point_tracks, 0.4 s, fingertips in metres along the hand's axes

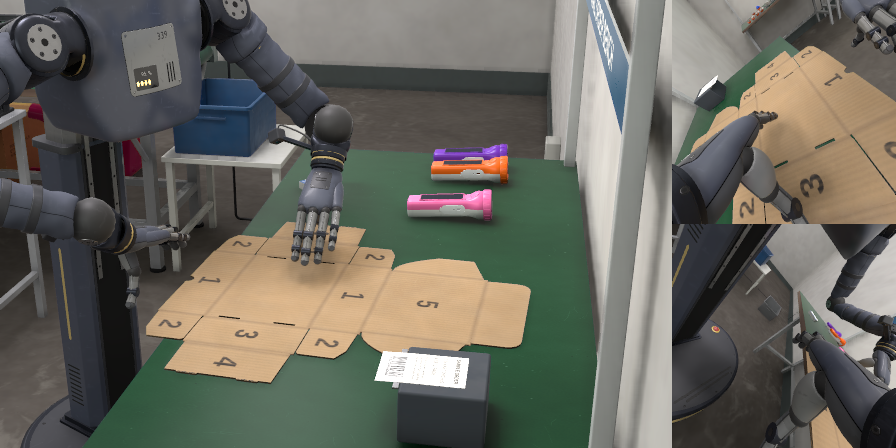R -320 97 1709, 24 82 52, 26 -57 78, 96, tips 15 -36 106, 21 130 107, 4 131 108, -13 131 104, -31 124 85. L -48 36 1753, -5 92 38, 17 -37 92, 96, tips 15 36 106, 25 -130 111, 4 -146 108, -15 -132 110, -36 -120 88. Base. Camera 1478, -1 -93 -37
0: (128.0, 222.4, 1.647)
1: (138.4, 299.5, 1.664)
2: (165.5, 258.8, 1.754)
3 thumb: (0.015, -0.036, 0.106)
4 index: (0.021, 0.130, 0.107)
5 middle: (0.004, 0.131, 0.108)
6 ring: (-0.013, 0.131, 0.104)
7 little: (-0.031, 0.124, 0.085)
10: (311.5, 180.5, 1.708)
11: (314.5, 231.3, 1.807)
12: (302.1, 256.1, 1.700)
13 thumb: (0.015, 0.036, 0.106)
14 index: (0.025, -0.130, 0.111)
15 middle: (0.004, -0.146, 0.108)
16 ring: (-0.015, -0.132, 0.110)
17 little: (-0.036, -0.120, 0.088)
base: (0.000, 0.000, 0.000)

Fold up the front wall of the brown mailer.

4 index: (0.021, 0.129, 0.108)
5 middle: (0.004, 0.131, 0.109)
7 little: (-0.031, 0.125, 0.084)
10: (308.4, 185.0, 1.716)
11: (315.5, 235.8, 1.813)
12: (303.2, 260.6, 1.707)
14 index: (0.025, -0.130, 0.110)
16 ring: (-0.015, -0.131, 0.110)
